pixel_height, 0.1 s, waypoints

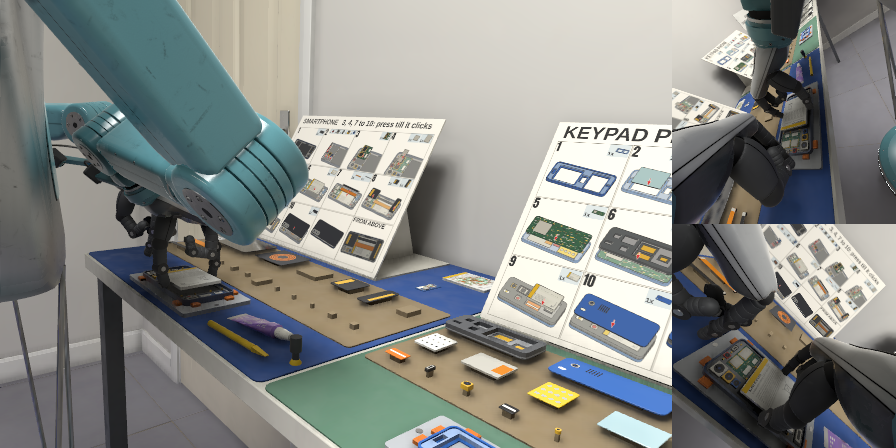R -205 226 751, 1 100 1, 77 -2 64, 40, tips 16 8 125, 16 81 126, 6 44 67. L -294 211 832, 1 100 1, -96 0 27, 0, tips 21 -44 80, 17 -48 124, 6 -44 75. Base. Camera 252, 1 19 98, 100 -4 0

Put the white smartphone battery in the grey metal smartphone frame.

R189272027498500501501t500499500m500500500 L147247041499500501500t501500501i500500500m500500500 B500500500
